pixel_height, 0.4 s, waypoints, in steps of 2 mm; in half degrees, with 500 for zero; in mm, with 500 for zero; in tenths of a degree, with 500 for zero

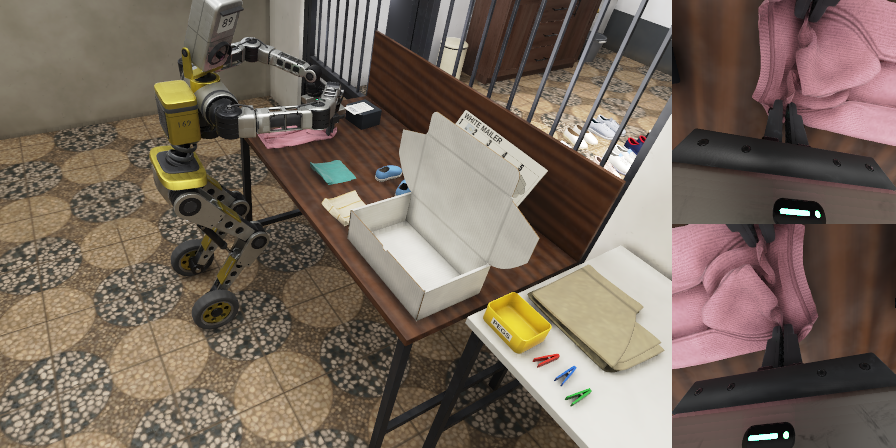R 55 1022 1815, 1 99 16, 86 -9 50, 3. L -1 1023 1911, 14 99 -8, -86 9 -50, 6. Base. Camera 1824, 5 64 76, 100 -8 0

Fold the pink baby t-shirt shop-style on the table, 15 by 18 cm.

R331130403501500499497 L319118403501500498502 B500500500
